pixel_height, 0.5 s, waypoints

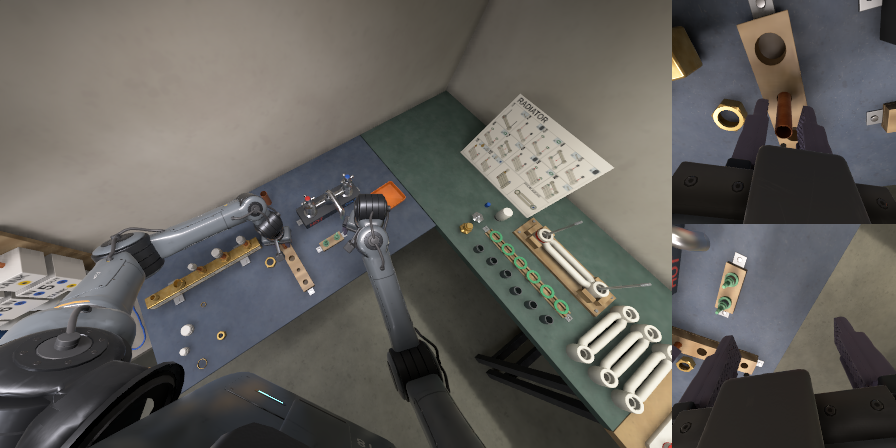R 82 713 237, 0 100 0, 93 0 -37, 94. L -207 869 255, 0 100 -1, 99 0 13, 31. Base. Head 22 69. Camera 944, 0 93 36, 100 0 0

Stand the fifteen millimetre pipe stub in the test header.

R360235232 L282243073501500500469 B500500500 E501500
